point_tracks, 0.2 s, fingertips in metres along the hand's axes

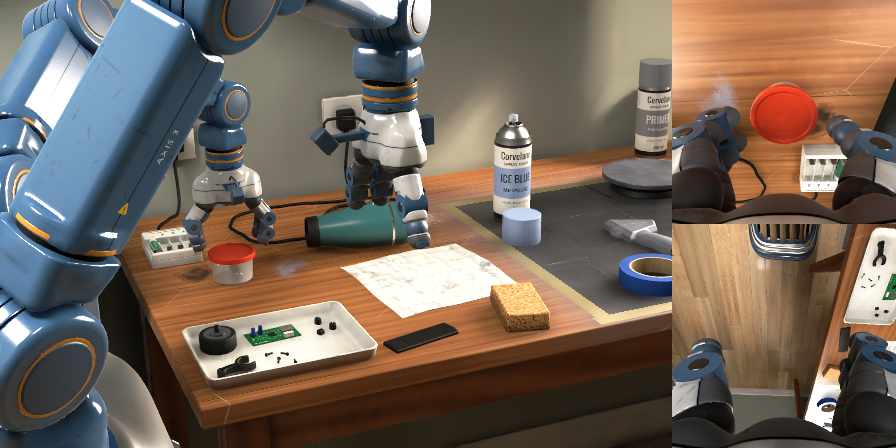R 61 -16 1229, 3 94 35, -34 -32 88, 115, tips 0 -72 116, 15 70 117, -15 70 117. L -169 16 1792, 4 93 35, -93 16 -32, 80, tips 0 52 116, 15 -50 117, -15 -50 117. Camera 712, -3 -94 -35
0: (388.8, 102.1, 1.187)
1: (415.7, 228.3, 1.169)
2: (368.0, 190.7, 1.288)
3 thumb: (0.000, -0.072, 0.116)
4 index: (0.015, 0.070, 0.117)
5 middle: (-0.015, 0.070, 0.117)
10: (223.9, 161.8, 1.750)
11: (199.1, 238.4, 1.776)
12: (259.1, 228.3, 1.809)
13 thumb: (0.000, 0.052, 0.116)
14 index: (0.015, -0.050, 0.117)
15 middle: (-0.015, -0.050, 0.117)

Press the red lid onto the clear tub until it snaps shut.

0: (388.6, 102.1, 1.187)
1: (415.6, 228.4, 1.169)
2: (367.9, 190.7, 1.288)
10: (224.0, 159.5, 1.749)
11: (199.0, 236.2, 1.775)
12: (259.2, 226.2, 1.807)
14 index: (0.016, -0.051, 0.117)
